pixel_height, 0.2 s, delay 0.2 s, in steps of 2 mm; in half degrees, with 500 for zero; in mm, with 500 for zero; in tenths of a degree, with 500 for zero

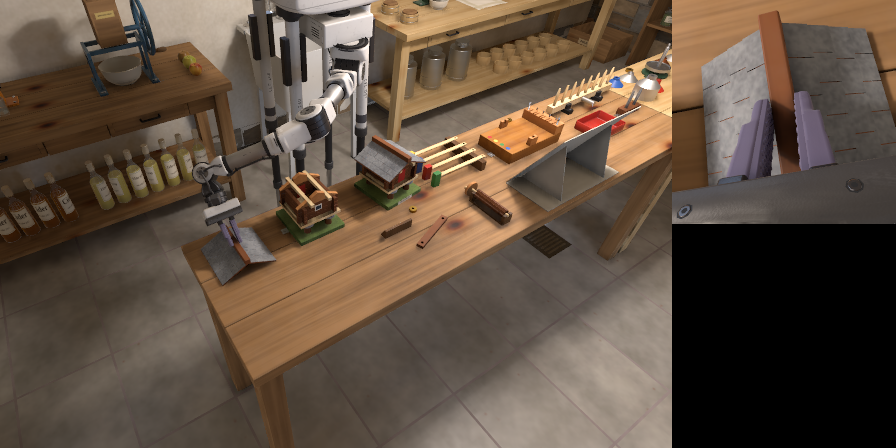R -309 986 955, 39 71 -59, -83 0 -56, 17. Base. Camera 1873, 0 69 72, 100 0 0

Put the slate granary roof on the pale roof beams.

R234222477500500500490 B500500500
